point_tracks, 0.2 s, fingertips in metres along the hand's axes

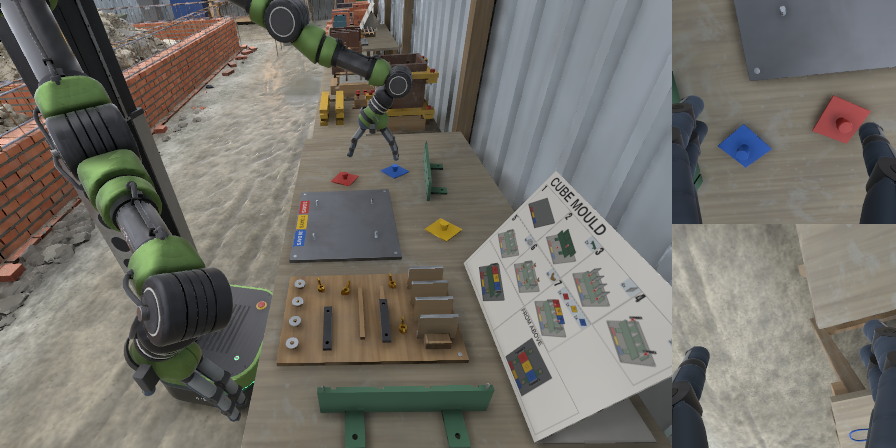R -218 259 530, 6 80 60, 98 8 -20, 126, tips 0 -75 146, 12 74 147, -12 74 147. L 119 -227 1137, 5 80 60, -98 -8 19, 126, tips 0 75 145, 12 -74 147, -12 -74 147. Base. Camera 1500, -6 -80 -60
0: (162.2, 348.9, 0.458)
1: (147.7, 386.8, 0.544)
2: (235.0, 403.9, 0.516)
3 thumb: (0.000, -0.075, 0.146)
4 index: (0.012, 0.074, 0.147)
5 middle: (-0.012, 0.074, 0.147)
10: (372.4, 116.3, 1.065)
11: (349.7, 151.7, 1.151)
12: (395.0, 153.6, 1.123)
13 thumb: (0.000, 0.075, 0.145)
14 index: (0.012, -0.074, 0.147)
15 middle: (-0.012, -0.074, 0.147)
base: (0.000, 0.000, 0.000)

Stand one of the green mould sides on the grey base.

0: (162.4, 348.7, 0.458)
1: (147.9, 386.7, 0.545)
2: (235.2, 403.8, 0.516)
3 thumb: (0.000, -0.074, 0.146)
4 index: (0.012, 0.073, 0.147)
5 middle: (-0.012, 0.073, 0.147)
10: (372.6, 116.4, 1.065)
11: (349.9, 151.8, 1.152)
12: (395.1, 153.7, 1.124)
13 thumb: (0.000, 0.074, 0.145)
14 index: (0.012, -0.073, 0.147)
15 middle: (-0.012, -0.073, 0.147)
